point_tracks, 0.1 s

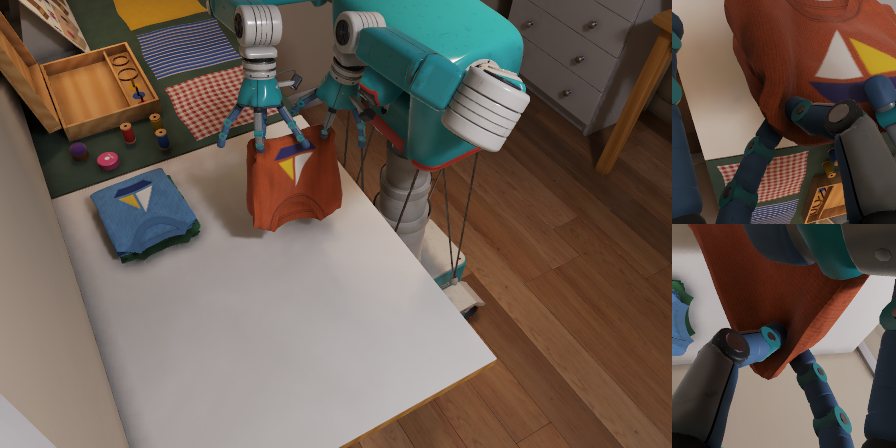R -141 -152 1086, -3 90 43, 0 43 -90, 4, tips 0 -7 124, 84 0 118, 0 11 124, -75 0 122. L -20 -184 1117, -28 65 70, -20 68 -71, 3, tips 0 9 124, 75 0 122, 0 -7 124, -75 0 122. Base. Camera 982, 0 -65 -76
0: (258.6, 79.0, 1.035)
1: (261.1, 141.1, 1.097)
2: (259.6, 144.9, 1.075)
3: (0.000, -0.007, 0.124)
4: (0.084, 0.000, 0.118)
5: (0.000, 0.011, 0.124)
6: (-0.075, 0.000, 0.122)
10: (342.8, 77.5, 1.033)
11: (323.5, 131.9, 1.109)
12: (326.0, 125.3, 1.125)
13: (0.000, 0.009, 0.124)
14: (0.075, 0.000, 0.122)
15: (0.000, -0.007, 0.124)
16: (-0.075, 0.000, 0.122)
base: (0.000, 0.000, 0.000)

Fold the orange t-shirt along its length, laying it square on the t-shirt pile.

0: (258.5, 79.0, 1.035)
1: (260.9, 141.4, 1.095)
2: (259.6, 144.6, 1.077)
3: (0.000, 0.007, 0.116)
4: (0.085, 0.000, 0.118)
5: (0.000, -0.009, 0.113)
6: (-0.075, 0.000, 0.121)
10: (342.8, 77.5, 1.033)
11: (323.6, 131.5, 1.110)
12: (325.8, 125.7, 1.124)
13: (0.000, -0.004, 0.116)
15: (0.000, 0.011, 0.112)
base: (0.002, 0.005, -0.110)
